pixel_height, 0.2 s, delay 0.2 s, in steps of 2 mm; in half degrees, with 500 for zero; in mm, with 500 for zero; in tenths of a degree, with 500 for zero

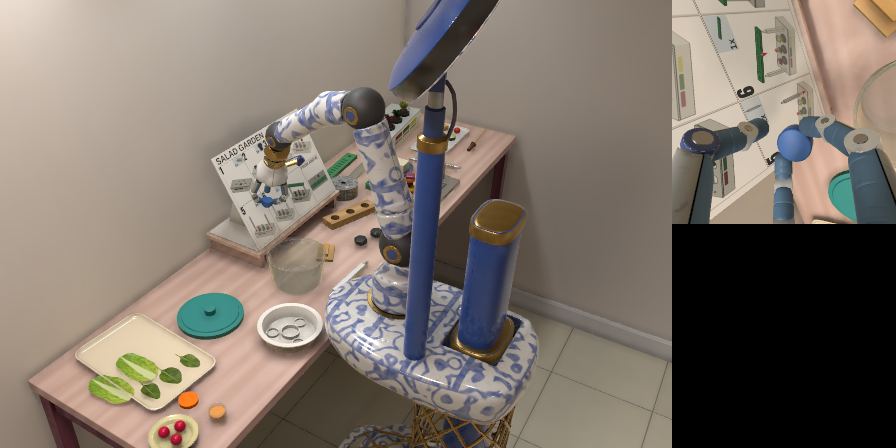R -198 996 1669, -21 92 33, 6 35 -94, 34, tips 0 -24 146, 22 12 147, -22 12 147. Base. Camera 2074, 0 55 84, 100 0 0

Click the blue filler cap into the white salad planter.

R266195539500500500485t500501500i491500497m509499497 B500496500
